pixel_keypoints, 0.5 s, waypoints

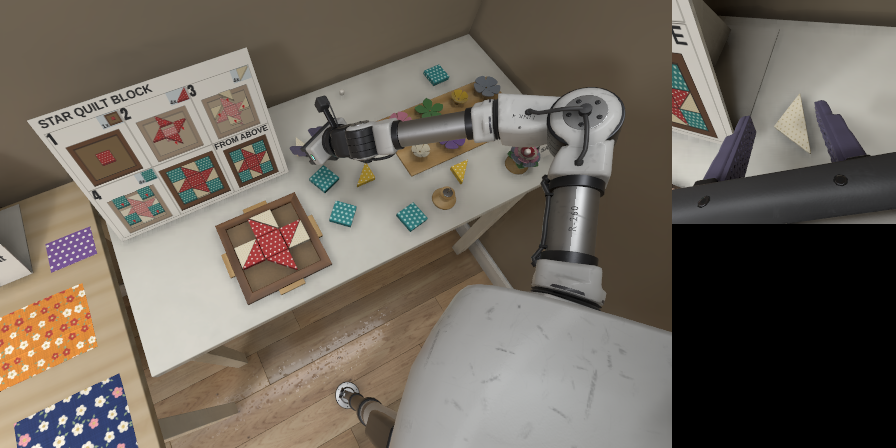R -78 -204 904, -59 -17 79, 63 -71 32, 58. Base. Camera 814, 3 -39 -92

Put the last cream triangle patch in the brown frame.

R491382530454396528475366527 B500500500
